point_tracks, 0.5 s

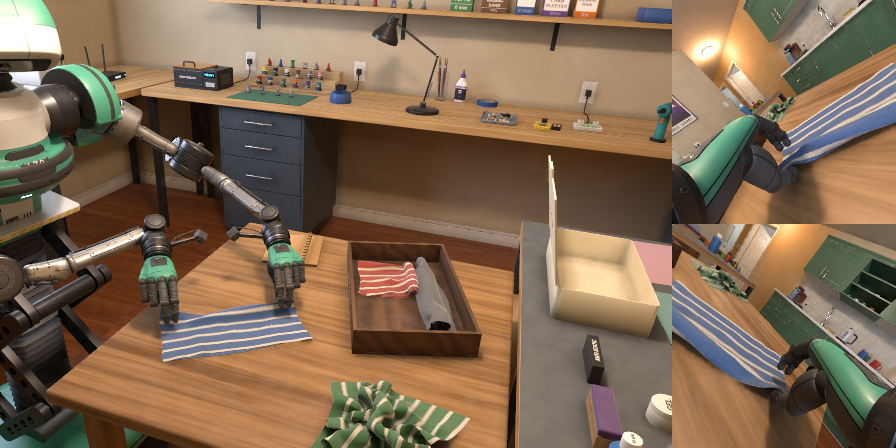R -355 197 1113, 13 99 -6, 30 -10 -95, 32, tips 15 24 124, 24 71 125, 6 71 125, -10 40 66, -21 39 60. L -122 176 1182, 11 99 -7, -30 10 95, 32, tips 15 -23 124, 23 -71 126, 6 -71 125, -10 -40 66, -22 -39 59. Base. Camera 1425, 4 -91 -42
0: (163.8, 259.4, 1.120)
1: (169.8, 314.0, 1.137)
2: (169.8, 315.8, 1.088)
3: (0.015, 0.024, 0.124)
4: (0.024, 0.071, 0.125)
5: (0.006, 0.071, 0.125)
6: (-0.010, 0.040, 0.066)
7: (-0.021, 0.039, 0.060)
10: (276.3, 247.6, 1.191)
11: (279.5, 299.5, 1.207)
12: (284.1, 300.4, 1.157)
13: (0.015, -0.023, 0.124)
14: (0.023, -0.071, 0.126)
15: (0.006, -0.071, 0.125)
16: (-0.010, -0.040, 0.066)
17: (-0.022, -0.039, 0.059)
base: (0.000, 0.000, 0.000)

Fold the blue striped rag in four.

0: (160.7, 259.2, 1.118)
1: (166.9, 313.6, 1.141)
2: (167.0, 316.0, 1.082)
3: (0.015, 0.015, 0.125)
4: (0.024, 0.071, 0.126)
5: (0.006, 0.072, 0.125)
10: (277.1, 247.2, 1.193)
11: (279.9, 298.8, 1.214)
12: (285.2, 300.0, 1.157)
13: (0.015, -0.017, 0.125)
14: (0.023, -0.072, 0.126)
15: (0.006, -0.072, 0.125)
17: (-0.021, -0.040, 0.058)
